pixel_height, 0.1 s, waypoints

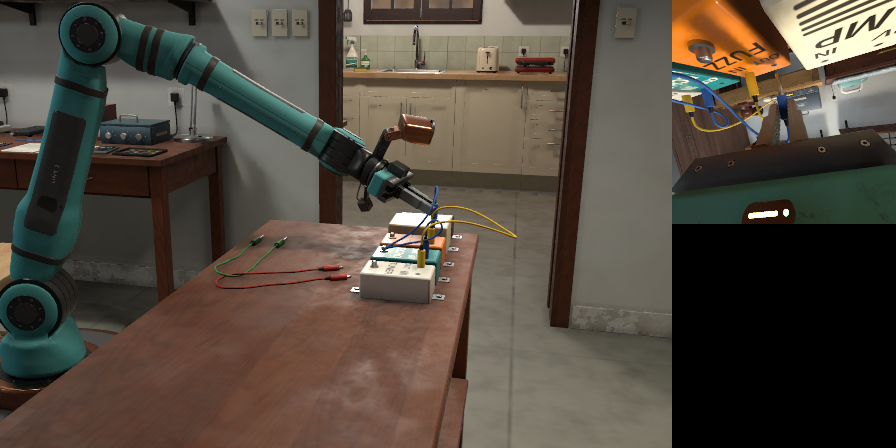R 191 341 1378, 80 43 -43, 47 0 88, 13. Camera 452, 0 26 96, 100 0 0

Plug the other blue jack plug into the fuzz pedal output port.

R429210103500499501488
